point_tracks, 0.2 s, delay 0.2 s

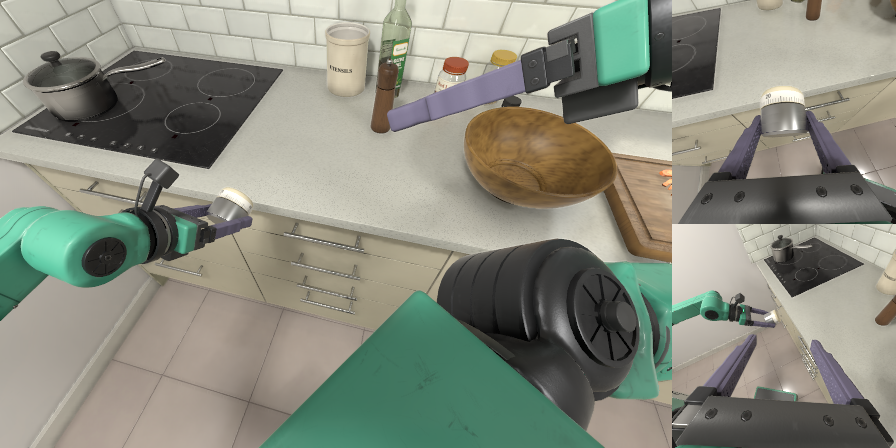R 85 -107 269, -70 4 71, 63 -42 65, 80. L -189 -15 511, 30 -17 94, 92 32 -24, 61. Camera 1394, 0 -60 -80
0: (602.1, 45.8, 0.184)
1: (400.3, 117.5, 0.237)
2: (447.0, 99.2, 0.302)
10: (170.4, 227.6, 0.398)
11: (246.8, 222.0, 0.501)
12: (208.6, 207.6, 0.521)

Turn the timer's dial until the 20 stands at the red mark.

0: (549.0, 49.2, 0.234)
1: (391.0, 108.1, 0.280)
2: (430.4, 101.7, 0.350)
10: (184.1, 217.2, 0.415)
11: (256.1, 210.3, 0.514)
12: (224.6, 196.0, 0.533)
